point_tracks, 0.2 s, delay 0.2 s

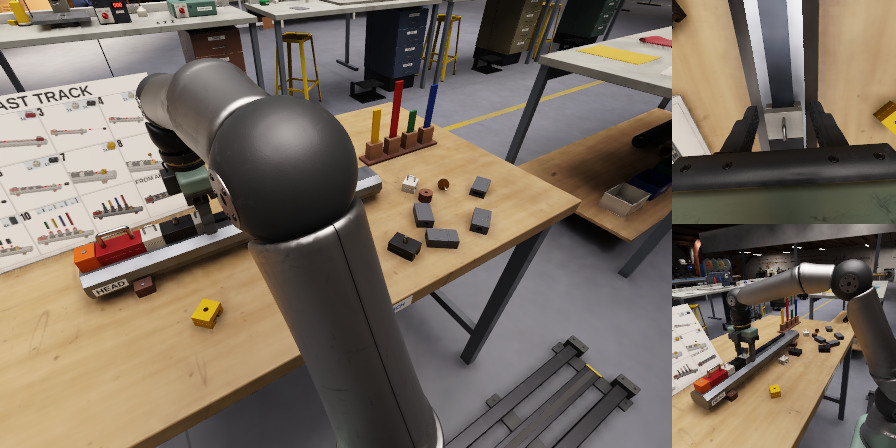R -249 -12 629, 0 75 66, 51 57 -65, 56. Base. Head -30 41. Camera 1331, 0 -76 -66
0: (186.4, 162.0, 0.550)
1: (200.2, 206.3, 0.654)
2: (210.2, 228.3, 0.604)
base: (0.000, 0.000, 0.000)
head: (-0.518, 0.714)

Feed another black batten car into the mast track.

0: (185.2, 156.7, 0.544)
1: (199.2, 202.3, 0.647)
2: (209.6, 224.2, 0.598)
